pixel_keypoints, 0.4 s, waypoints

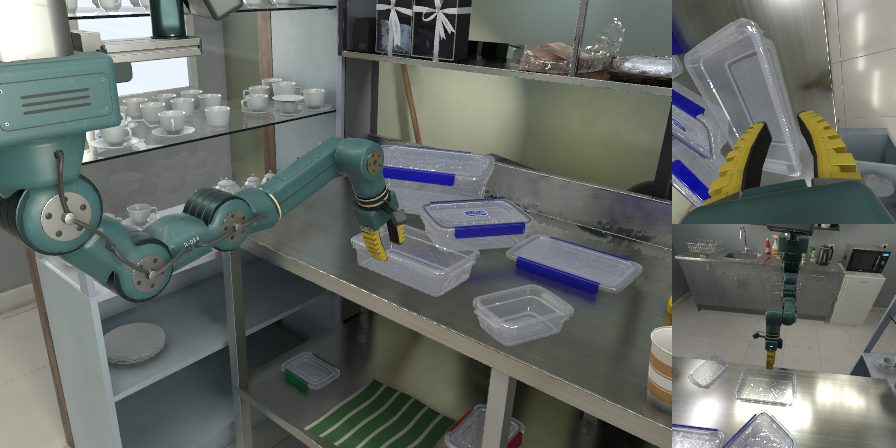R 111 51 1252, 28 74 62, -64 62 -45, 39. Base. Camera 612, 0 -92 -38

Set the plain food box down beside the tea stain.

R544499526564548523550573526
